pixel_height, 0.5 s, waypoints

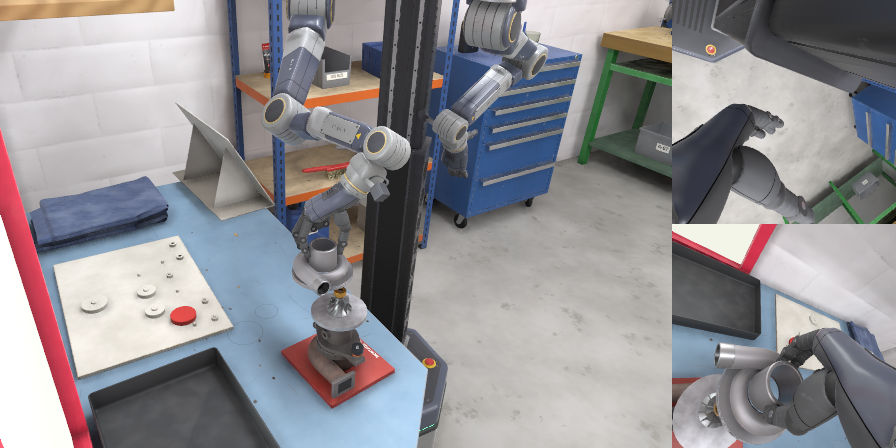R -8 588 911, -1 100 0, -99 -1 -11, 47, tips 15 15 124, 24 77 125, 5 78 125, -10 43 56, -22 42 51. L 393 601 1475, 65 14 74, 28 -96 -7, 96, tips 15 12 123, 21 -106 124, 4 -106 125, -13 -107 122, -28 -104 102. Base. Camera 869, 2 50 86, 100 -3 0

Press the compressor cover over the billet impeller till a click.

R340263267500500501485t503540487i498479495m500479494r500500500l500500500 L465150268500500500500 B500500500
